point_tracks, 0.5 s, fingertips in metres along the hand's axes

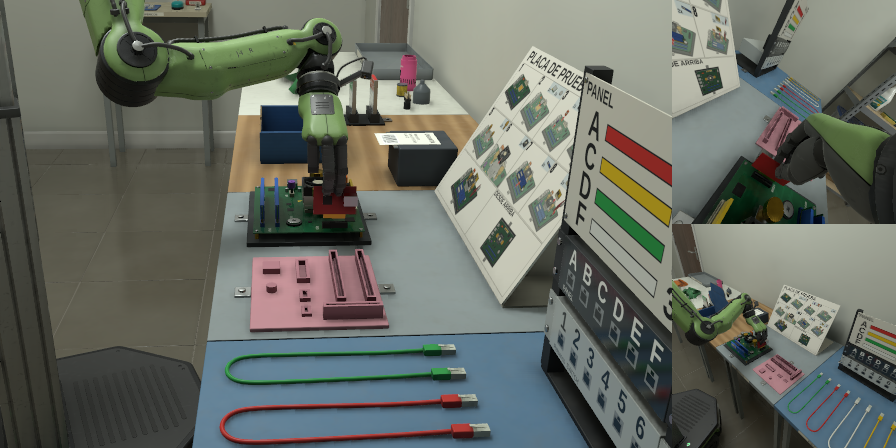R -6 -57 1122, 0 94 33, 10 33 -94, 0, tips 14 41 125, 24 53 125, 6 53 125, -10 43 56. Base. Camera 1273, 2 -92 -39
0: (331.0, 105.8, 1.082)
1: (330.3, 183.2, 1.131)
2: (331.6, 187.0, 1.112)
3 thumb: (0.014, 0.041, 0.125)
4 index: (0.024, 0.053, 0.125)
5 middle: (0.006, 0.053, 0.125)
6 ring: (-0.010, 0.043, 0.056)
base: (0.000, 0.000, 0.000)

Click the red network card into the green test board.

0: (331.3, 108.8, 1.083)
1: (330.7, 185.7, 1.134)
2: (332.0, 189.7, 1.115)
3 thumb: (0.015, 0.055, 0.119)
4 index: (0.022, 0.047, 0.122)
5 middle: (0.005, 0.044, 0.120)
